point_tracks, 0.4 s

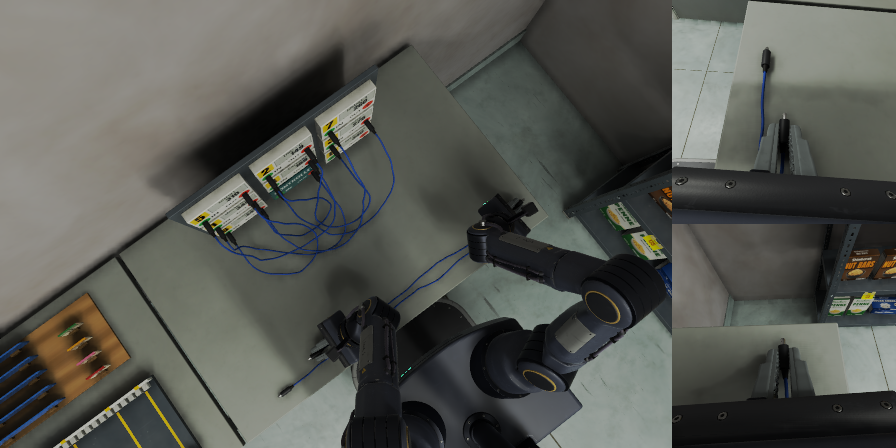R 432 -43 1244, 55 -36 75, 64 76 -10, 11. L -40 298 1209, -57 48 67, -56 -82 11, 11. Base. Camera 1260, -2 -12 -99
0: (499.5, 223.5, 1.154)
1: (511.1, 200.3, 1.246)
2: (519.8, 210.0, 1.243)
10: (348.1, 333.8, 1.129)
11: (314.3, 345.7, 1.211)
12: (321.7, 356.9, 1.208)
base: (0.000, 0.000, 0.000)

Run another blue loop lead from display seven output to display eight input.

0: (510.7, 222.3, 1.077)
1: (517.4, 194.7, 1.170)
2: (524.7, 200.2, 1.168)
10: (360.1, 328.6, 1.084)
11: (322.4, 337.3, 1.166)
12: (325.9, 345.7, 1.163)
